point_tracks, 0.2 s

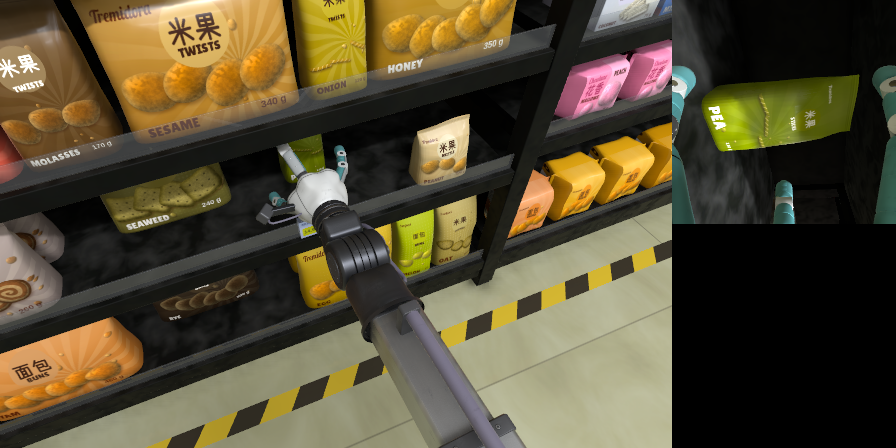R -69 -109 753, -40 -64 66, 50 -75 -43, 142, tips 0 -82 146, 71 41 147, -71 41 146. Camera 1004, -6 -66 -75
0: (321.1, 201.9, 0.673)
1: (274.2, 196.4, 0.787)
2: (317.6, 119.4, 0.718)
3: (0.000, -0.082, 0.146)
4: (0.071, 0.041, 0.147)
5: (-0.071, 0.041, 0.146)

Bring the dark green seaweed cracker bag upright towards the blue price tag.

0: (321.4, 201.7, 0.674)
1: (271.8, 198.2, 0.785)
2: (313.5, 119.8, 0.719)
5: (-0.071, 0.041, 0.147)
